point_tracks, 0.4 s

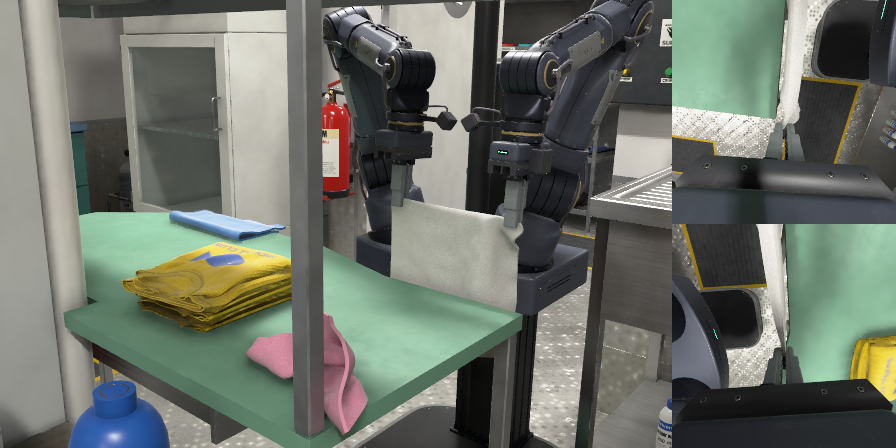R 113 -44 1219, -6 98 20, -65 11 -75, 4. L 277 -7 1079, -6 98 19, 66 -11 74, 4. Base. Camera 1267, 0 -97 -26
0: (404.3, 129.8, 1.196)
1: (403.0, 197.6, 1.228)
2: (395.0, 198.8, 1.210)
10: (520.5, 141.3, 1.056)
11: (515.8, 217.6, 1.088)
12: (508.6, 219.1, 1.070)
base: (0.000, 0.000, 0.000)

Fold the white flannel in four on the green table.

0: (390.4, 140.5, 1.174)
1: (387.5, 209.7, 1.201)
2: (380.6, 210.5, 1.186)
10: (507.9, 153.7, 1.033)
11: (502.1, 231.9, 1.061)
12: (495.8, 233.0, 1.046)
